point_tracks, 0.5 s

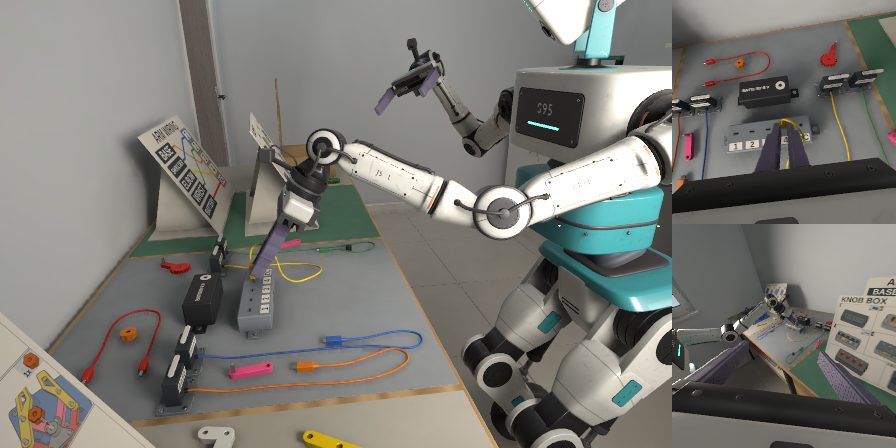R 171 -328 1141, -41 63 -65, -75 17 64, 128. L -144 82 799, -50 83 26, -11 -36 93, 12. Base. Camera 419, -4 -93 -36
0: (412.6, 81.0, 1.219)
1: (423.7, 89.4, 1.093)
2: (376.7, 109.4, 1.188)
10: (287.9, 213.6, 0.768)
11: (257.9, 263.3, 0.814)
12: (257.0, 271.1, 0.784)
base: (0.000, 0.000, 0.000)

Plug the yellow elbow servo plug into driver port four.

0: (412.6, 81.0, 1.219)
1: (423.8, 89.4, 1.093)
2: (376.8, 109.4, 1.188)
10: (288.2, 216.8, 0.770)
11: (258.1, 267.6, 0.810)
12: (257.5, 272.5, 0.792)
